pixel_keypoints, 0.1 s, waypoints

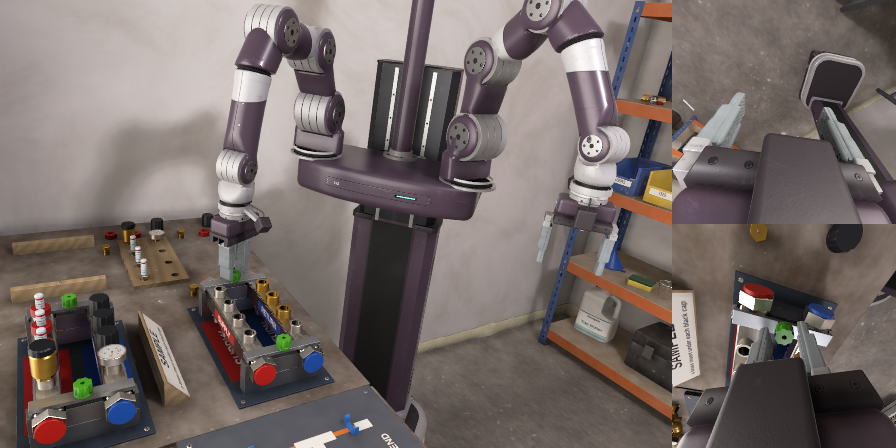R -214 96 1076, -10 93 36, 53 -26 81, 34. L 443 70 971, -10 93 36, -93 -22 29, 94. Base. Camera 600, 10 -93 -36

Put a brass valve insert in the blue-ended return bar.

R396465493386552493404540493 L748465500699543500763564500 B500501500
